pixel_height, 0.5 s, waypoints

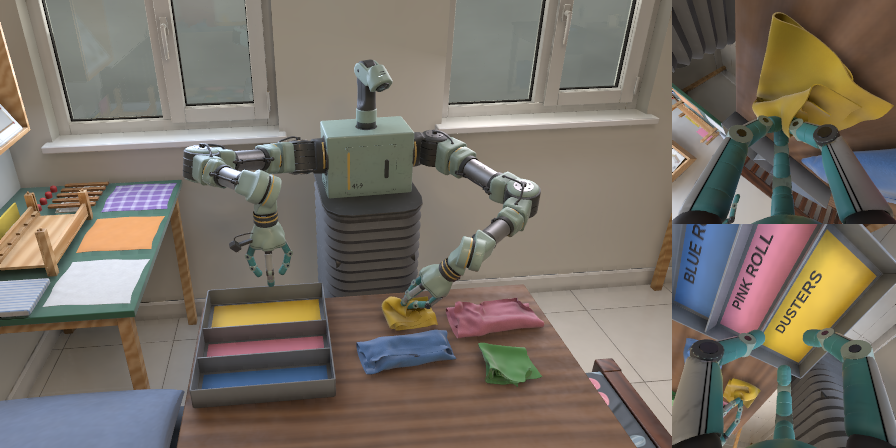R -180 785 1219, 0 100 0, -13 0 99, 50, tips 0 -33 146, 29 16 147, -28 17 147. L 184 926 1284, -61 77 20, 71 64 -30, 1, tips 0 7 148, 6 -6 148, -6 -8 149. Base. Camera 973, -1 47 88, 100 2 0

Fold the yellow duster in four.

R270273188500500500501t500500500i500500500m500500500 L409297057472526509507t500484491i484512489m518514487 B500500500
